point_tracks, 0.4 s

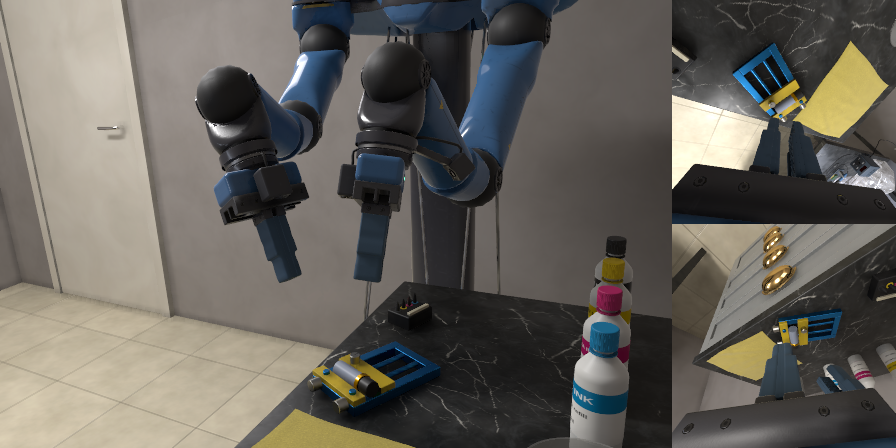R -57 53 634, 33 93 -12, 80 -21 55, 0. L 37 52 608, -14 99 -5, -14 -7 -99, 15. Camera 348, -6 -96 -28
0: (254.0, 174.0, 0.649)
1: (279.0, 270.9, 0.629)
2: (293.6, 266.5, 0.640)
10: (382.3, 163.9, 0.614)
11: (366.5, 269.4, 0.591)
12: (368.9, 268.9, 0.625)

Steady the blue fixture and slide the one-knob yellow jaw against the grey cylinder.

done
